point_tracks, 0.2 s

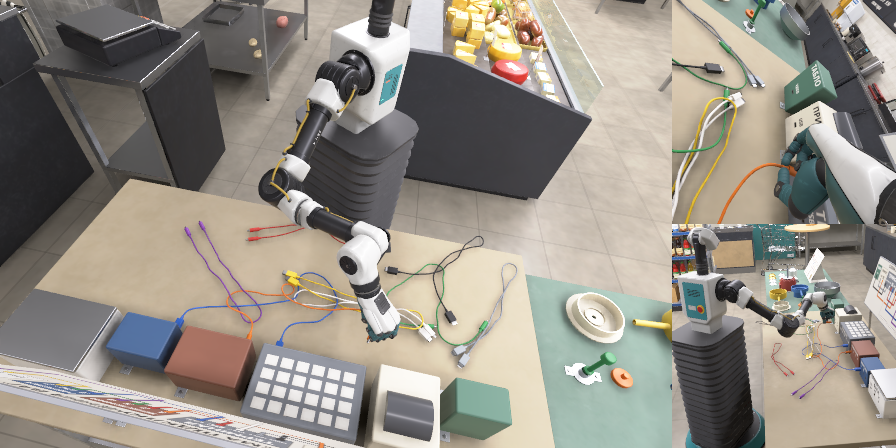R 92 256 871, -22 69 69, 76 56 -33, 0, tips 17 37 106, 19 54 108, 6 44 67, -10 41 60, -22 41 54. Base. Camera 910, 7 -65 -75
0: (389.2, 302.7, 0.788)
1: (369.9, 327.1, 0.874)
2: (376.5, 332.6, 0.867)
3: (0.017, 0.037, 0.106)
4: (0.019, 0.054, 0.108)
5: (0.006, 0.044, 0.067)
6: (-0.010, 0.041, 0.060)
7: (-0.022, 0.041, 0.054)
base: (0.000, 0.000, 0.000)

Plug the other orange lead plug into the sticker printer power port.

0: (393.8, 304.1, 0.794)
1: (372.2, 328.4, 0.878)
2: (379.2, 333.5, 0.873)
3: (0.017, 0.039, 0.105)
4: (0.019, 0.053, 0.107)
6: (-0.011, 0.041, 0.060)
7: (-0.021, 0.040, 0.054)
base: (0.000, 0.000, 0.001)
